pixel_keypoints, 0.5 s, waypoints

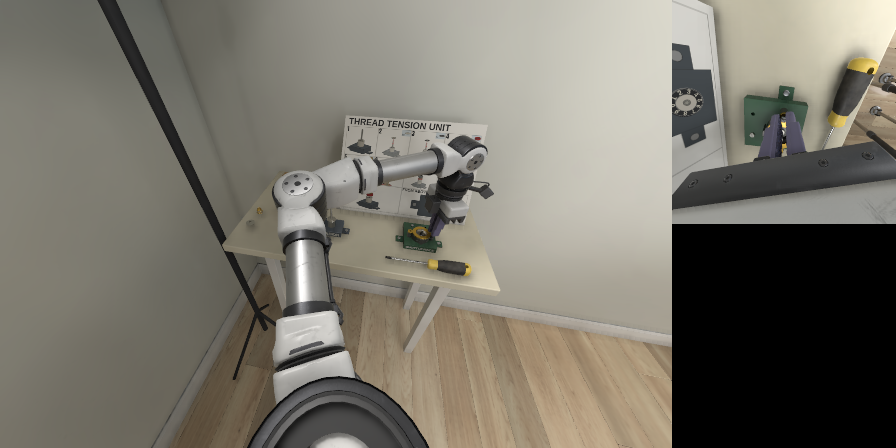R 276 17 637, 0 74 67, 16 67 -73, 8. Base. Head 1 42. Camera 496, 0 -74 -67

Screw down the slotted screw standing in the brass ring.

R611455502599505491595510510 B500500500
